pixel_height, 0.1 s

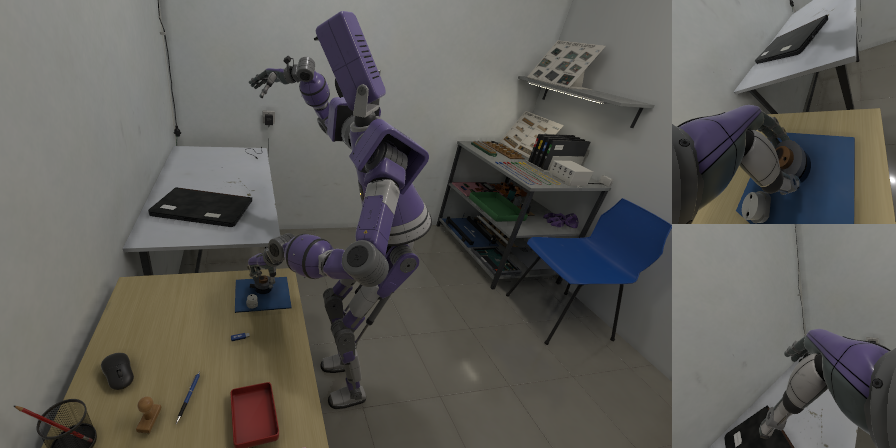R -294 291 1552, -70 67 -23, -50 -23 84, 96, tips 15 -12 123, 21 106 124, 4 106 125, -13 107 122. L -171 803 974, 1 100 0, 80 0 -60, 51, tips 14 -12 124, 24 -78 125, 6 -79 125, -10 -44 55. Base. Camera 847, 5 50 87, 100 -10 0

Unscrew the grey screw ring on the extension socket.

R256088555500500500500 L263281036499451500485t503472495i498514498m500513497r500501500 B500500500
